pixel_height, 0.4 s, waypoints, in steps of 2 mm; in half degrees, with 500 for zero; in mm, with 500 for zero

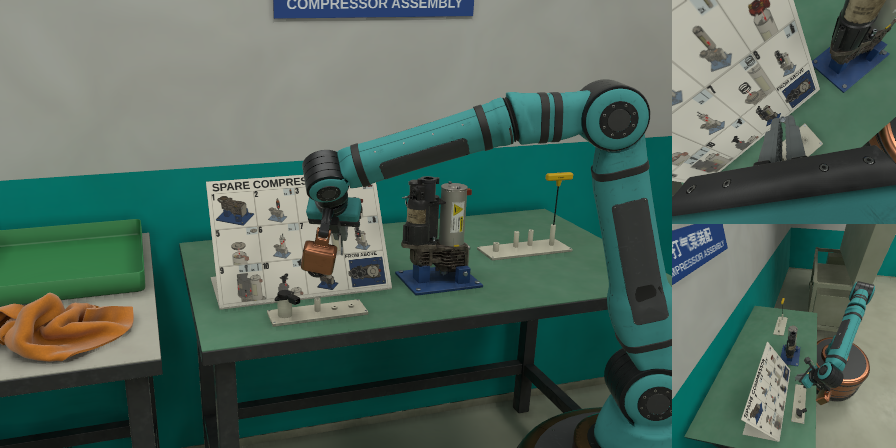R 10 527 1478, 14 77 62, 98 0 -22, 7. Camera 1444, 0 32 95, 100 0 0

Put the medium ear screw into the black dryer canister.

R369209477504572496493
